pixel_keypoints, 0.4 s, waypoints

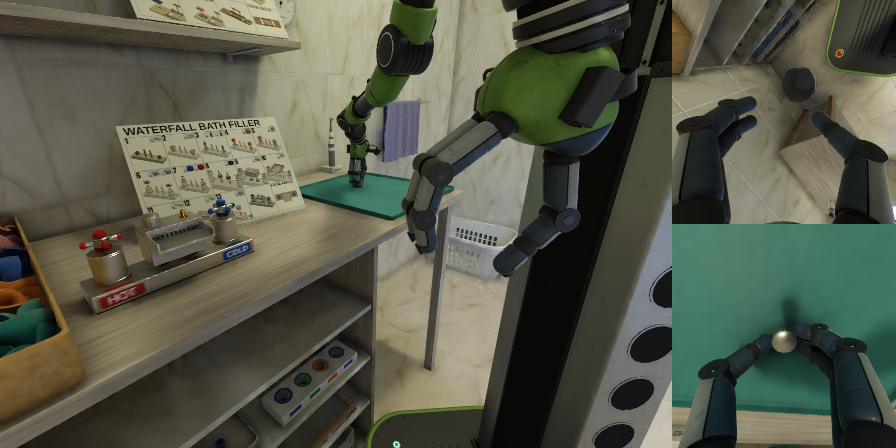R 84 -157 1185, 1 94 33, -45 30 -84, 22, tips 0 -21 145, 12 18 147, -12 18 147. L 106 16 259, -35 88 32, 93 31 17, 60, tips 0 39 145, 12 -38 146, -12 -38 146. Base. Camera 314, -2 -93 -36

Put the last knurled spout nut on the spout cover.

R522386500523435493520436507t500527487i500480492m500479491 L714304500673550502583504498t500500500i500499500m500499500
